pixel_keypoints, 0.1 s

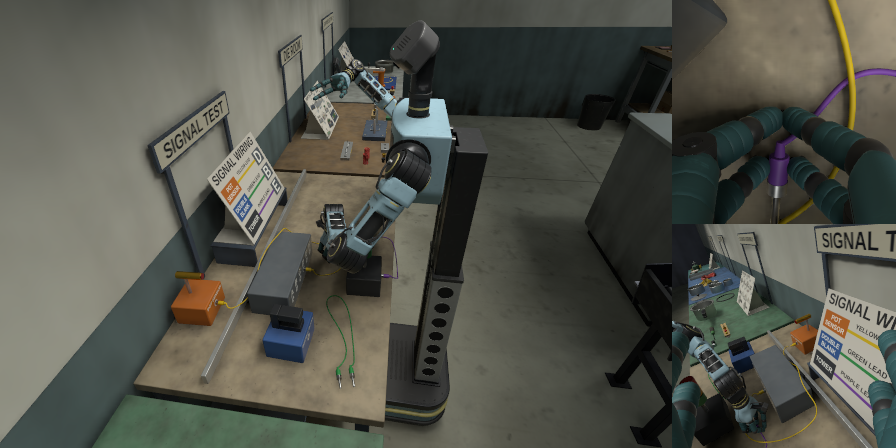R -35 -522 1450, -52 64 -57, -81 -13 58, 112, tips 19 -66 131, 19 66 131, -19 66 131, -19 -66 131. L -23 125 1452, -6 74 67, 78 -38 50, 0, tips 19 6 132, 19 -8 132, -19 -17 132, -19 10 132. Base. Camera 973, -3 -81 -59

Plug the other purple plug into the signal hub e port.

R505284500504301500478304500 L495514501495545501491548501t500491495i500514493m500516493r500486493 B500500500
